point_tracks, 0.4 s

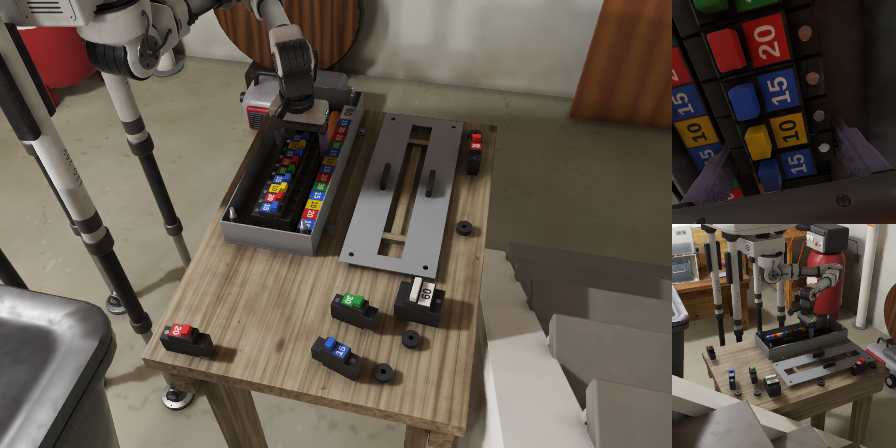R -69 -156 1247, 4 66 75, -97 -15 19, 79. Base. Camera 856, -4 -67 -74
0: (297.2, 103.0, 1.157)
1: (324.9, 152.2, 1.238)
2: (279.8, 146.1, 1.256)
base: (0.000, 0.000, 0.000)

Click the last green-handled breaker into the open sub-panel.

0: (295.8, 89.2, 1.133)
1: (324.2, 140.3, 1.213)
2: (278.1, 134.2, 1.232)
